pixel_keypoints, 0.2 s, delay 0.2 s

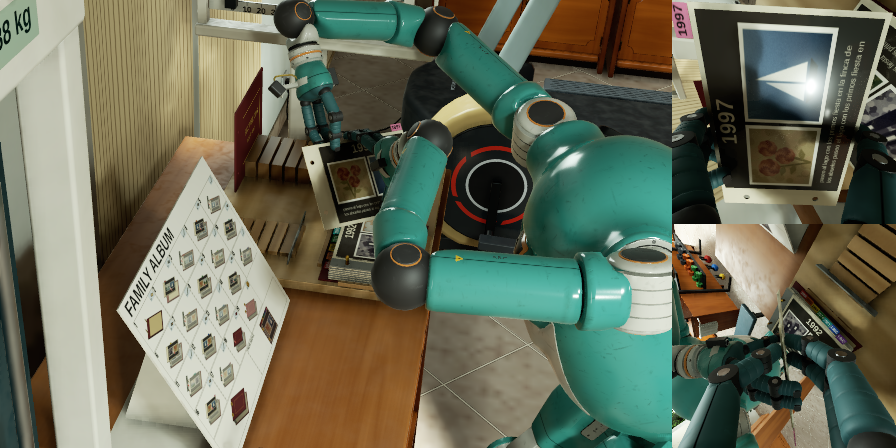R -7 -140 1912, 29 96 -6, -41 18 89, 1, tips 0 -10 145, 12 8 146, -12 9 147. L 53 -81 1934, -41 21 89, 26 96 -10, 126, tips 0 83 140, 12 -82 142, -12 -82 142. Base. Camera 1104, 5 -85 -53

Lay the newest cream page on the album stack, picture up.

R476283500498377499492383501t500498500i500503500m500502500 L559405500t500485506i500513505m500510504
